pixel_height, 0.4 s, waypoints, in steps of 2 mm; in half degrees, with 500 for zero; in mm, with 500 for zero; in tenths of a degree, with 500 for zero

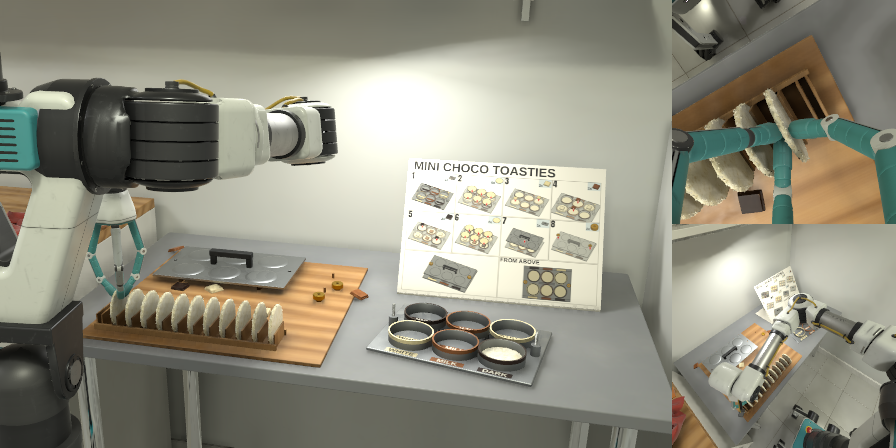R -403 584 1296, 0 100 -1, -31 0 95, 3, tips 0 -8 198, 10 5 199, -5 1 198. Base. Camera 1421, 0 32 95, 100 -1 0

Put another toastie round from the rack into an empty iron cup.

R123257452500495500497t500503499i493496498m505498498 B500500500
